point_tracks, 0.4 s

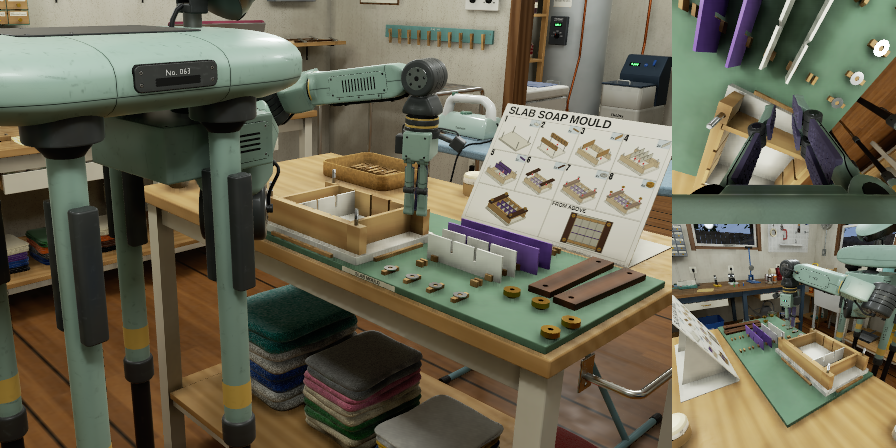R 160 -39 1413, -2 95 31, -34 28 -90, 21. Base. Camera 1354, 1 -95 -31
0: (419.8, 142.6, 1.376)
1: (418.9, 200.3, 1.431)
2: (413.9, 205.7, 1.395)
base: (0.000, 0.000, 0.000)

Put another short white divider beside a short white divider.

0: (461.8, 157.5, 1.317)
1: (463.9, 217.9, 1.367)
2: (451.2, 222.4, 1.339)
